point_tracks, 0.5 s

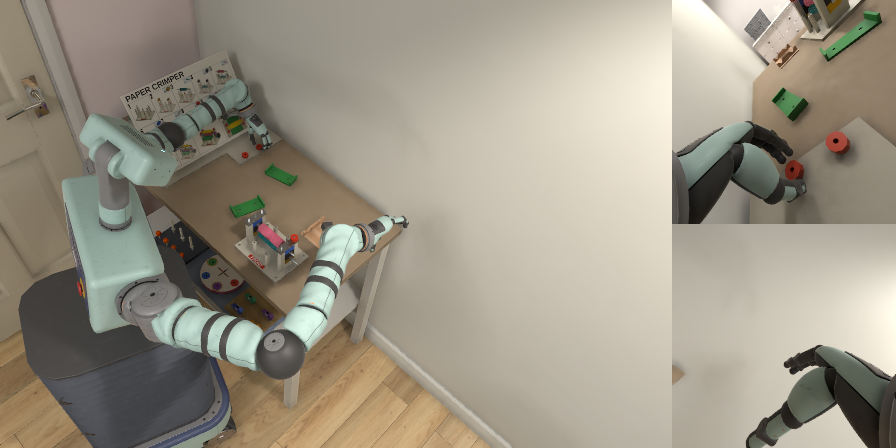R 127 29 1340, 31 35 88, 76 -65 0, 81, tips 13 -10 103, 18 89 104, 3 90 105. L -271 -279 1909, -9 62 78, -84 -47 28, 32, tips 13 -17 104, 20 -61 106, 5 -61 106. Base. Camera 1363, 9 -62 -78
0: (374.3, 217.2, 1.234)
1: (370.9, 248.1, 1.341)
2: (401.6, 221.5, 1.340)
3: (0.013, -0.010, 0.103)
4: (0.018, 0.089, 0.104)
5: (0.003, 0.090, 0.105)
10: (257.3, 117.7, 1.816)
11: (252.4, 140.9, 1.916)
12: (264.1, 147.1, 1.902)
13: (0.013, -0.017, 0.104)
14: (0.020, -0.061, 0.106)
15: (0.005, -0.061, 0.106)
base: (0.000, 0.000, 0.000)

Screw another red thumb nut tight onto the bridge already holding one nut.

0: (374.3, 217.2, 1.235)
1: (370.9, 248.1, 1.341)
2: (401.6, 221.5, 1.340)
10: (257.3, 119.2, 1.820)
11: (252.4, 142.2, 1.921)
12: (264.0, 148.4, 1.906)
